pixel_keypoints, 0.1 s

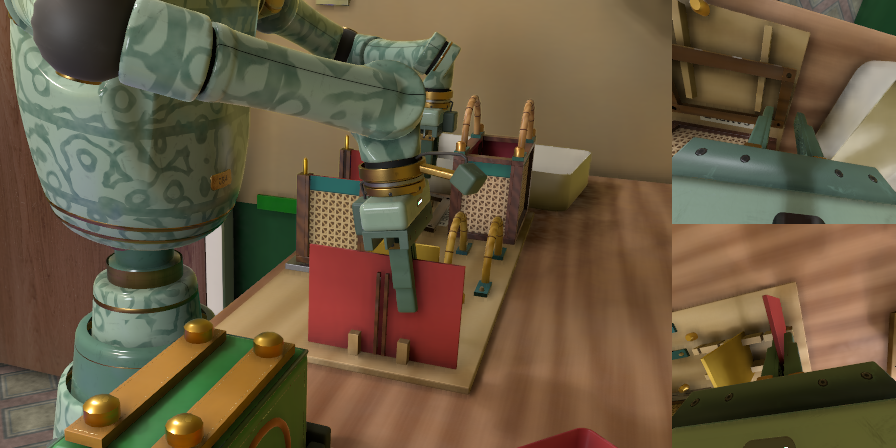R 78 80 814, 14 96 25, -33 29 -90, 3. L 175 -104 1434, -4 95 31, 34 -28 90, 30. Base. Camera 406, 3 -95 -31

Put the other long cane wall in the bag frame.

R558440497574596494569607499 B500500500
